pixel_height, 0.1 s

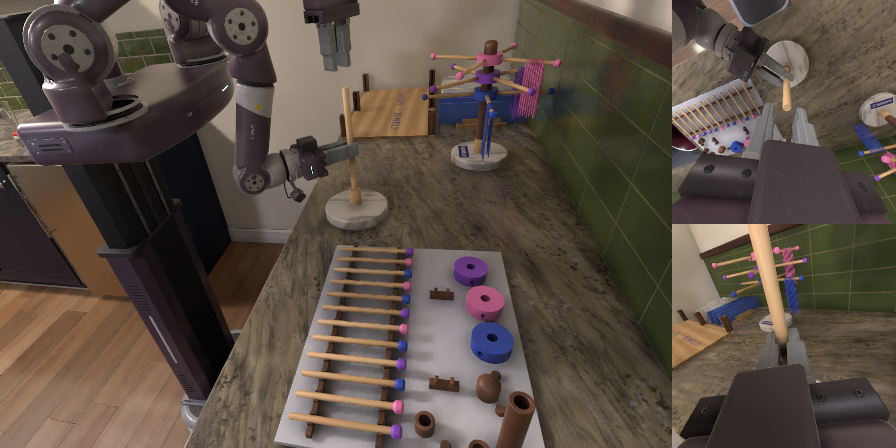R -5 337 773, 92 0 39, 39 0 -92, 13. L -15 158 775, 0 100 0, 70 0 71, 26. Base. Camera 508, -6 57 82, 99 11 0

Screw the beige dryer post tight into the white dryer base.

R350148169500500500487 L340071331500500500500 B500500500
